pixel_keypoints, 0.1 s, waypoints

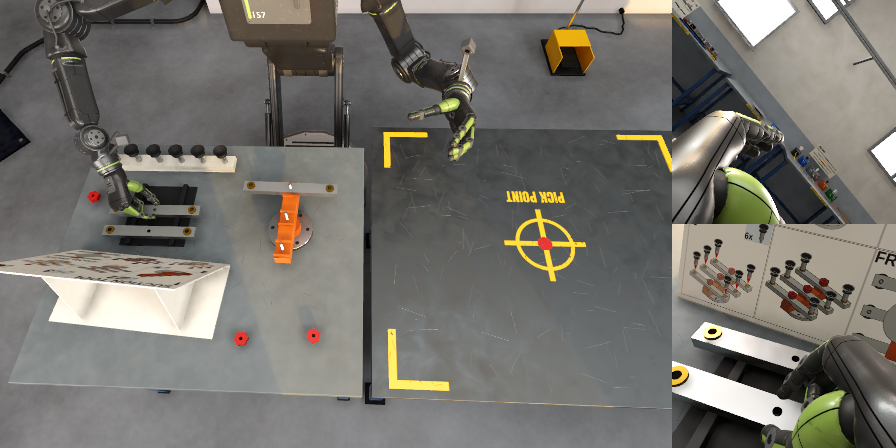R -502 -42 1076, 53 40 75, -4 89 -45, 12, tips 15 28 124, 16 67 125, 7 44 67, -10 40 60, -21 40 54. L 195 -189 789, -81 46 -35, -58 -62 53, 96, tips 15 12 123, 21 -106 124, 4 -106 125, -13 -107 122, -28 -104 102. Base. Camera 965, -3 -45 -89

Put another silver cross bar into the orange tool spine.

R275444497318470494316479500t502519494i503480494m500500497r500501497l500501498 L636327500575338500616381500 B500501500
